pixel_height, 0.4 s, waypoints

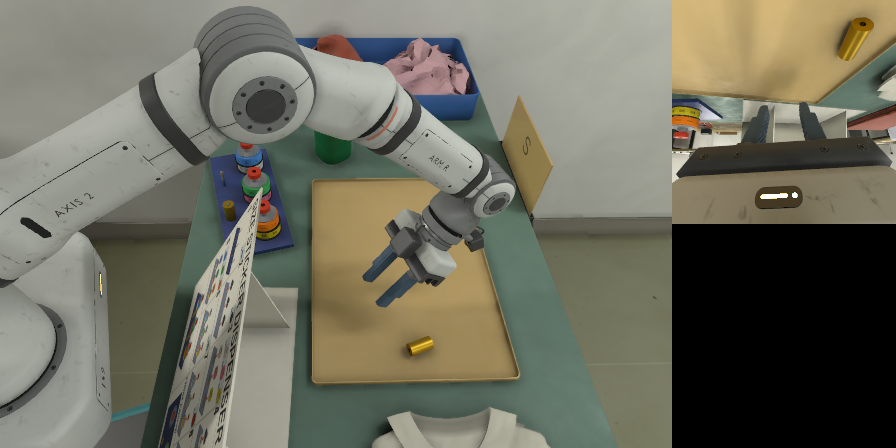R 74 638 433, -60 76 -24, 38 0 -93, 40. Base. Camera 720, 1 75 66, 100 -1 0

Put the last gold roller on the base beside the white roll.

R431330052499500501500 B500500500
